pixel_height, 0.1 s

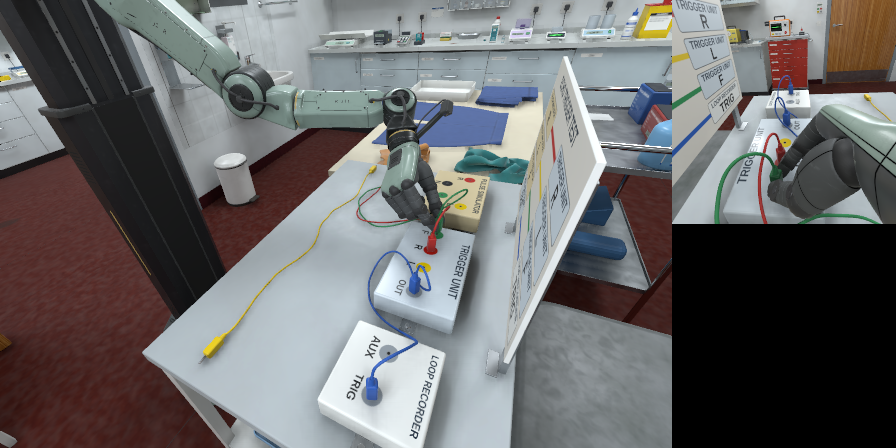R 164 360 481, 47 77 -44, -64 -5 -77, 0, tips 22 43 148, 21 69 151, 8 54 75, -14 52 67. Base. Camera 433, -5 59 80, 100 8 0

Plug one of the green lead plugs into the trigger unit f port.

R433223064500500500500t502526489i505471488m500500500r500499500
